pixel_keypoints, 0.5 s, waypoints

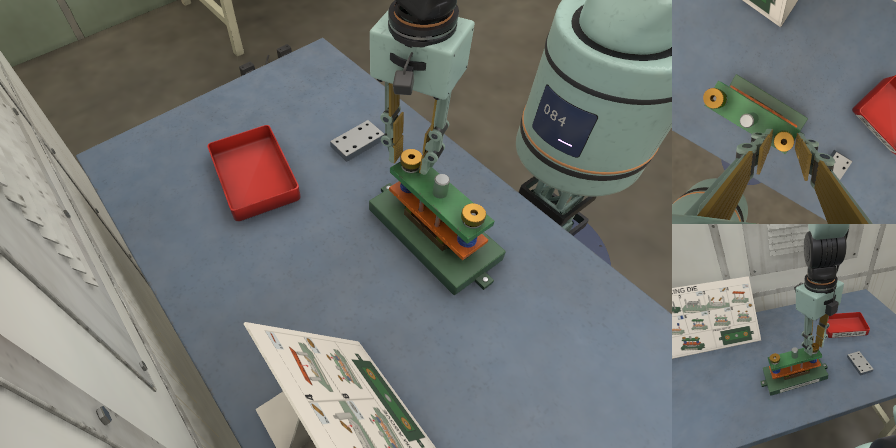R 129 -122 858, 6 59 81, -86 -38 34, 46. Base. Camera 790, -6 -58 -81

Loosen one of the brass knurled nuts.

R579309501587397507562388495 B500500500
